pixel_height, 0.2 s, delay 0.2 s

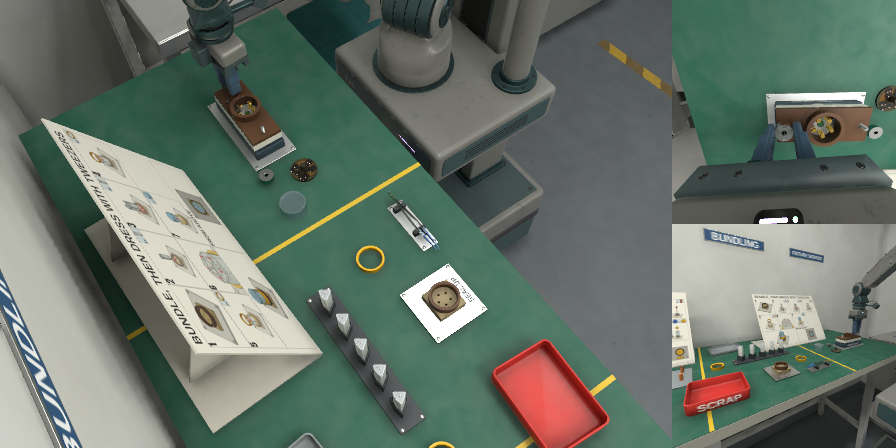R -232 908 824, 1 100 1, 61 0 -79, 25. Camera 980, -4 86 50, 100 5 0

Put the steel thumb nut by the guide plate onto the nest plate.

R227081072499447501515
